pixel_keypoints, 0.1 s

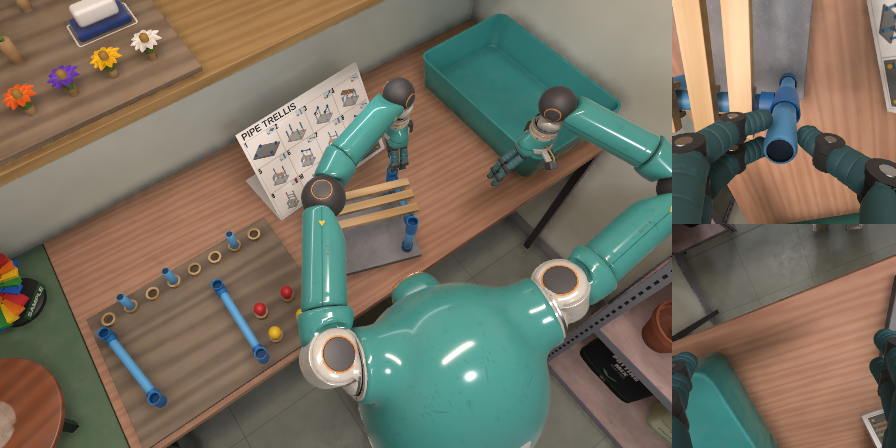R 457 -133 1194, 2 48 88, -96 25 -11, 126, tips 0 -75 146, 12 74 147, -12 74 147. L 153 -171 1287, 5 52 85, -25 -82 51, 18, tips 0 18 144, 12 -16 146, -12 -17 146. Base. Camera 2093, -3 -48 -88

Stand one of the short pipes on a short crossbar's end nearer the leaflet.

R700373500 L558352492553388496559411489t500509500i500491500m500492500 B500500500
